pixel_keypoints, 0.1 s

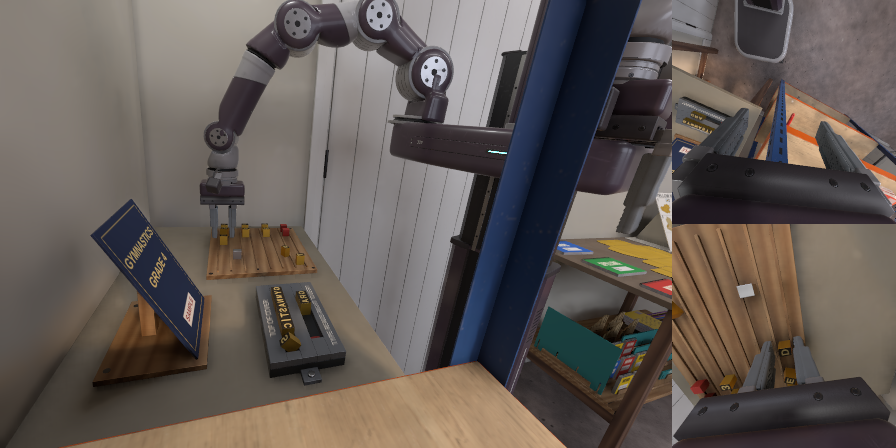R -274 18 736, -10 95 30, -94 1 -34, 28. L 253 -19 332, -11 95 30, 60 30 -74, 94. Base. Camera 1166, 11 -95 -30

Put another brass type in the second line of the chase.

R387442503398514503377515503 L769296500 B500500500
